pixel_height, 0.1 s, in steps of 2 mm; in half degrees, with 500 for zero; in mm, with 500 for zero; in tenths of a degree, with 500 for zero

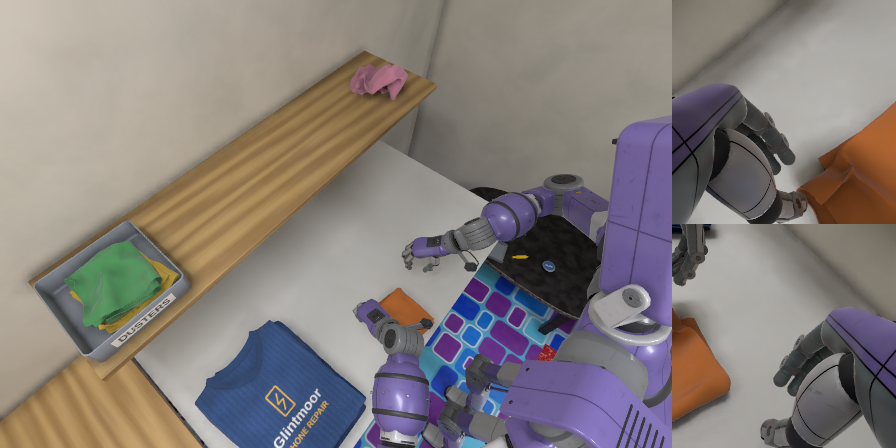R 245 948 480, -6 100 -6, -96 -4 27, 31, tips 15 24 124, 21 70 125, 4 70 125, -12 70 122. L 106 982 331, 2 100 9, 57 6 -82, 26, tips 16 -27 125, 21 -67 125, 4 -67 125, -12 -67 122. Base. Camera 1826, 0 83 56, 100 0 0

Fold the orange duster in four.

R417266439500500500499t500499500i500500500m500500500r500499500 L372318417498492499492t499495500i500505500m500505500r500503500 B500500500
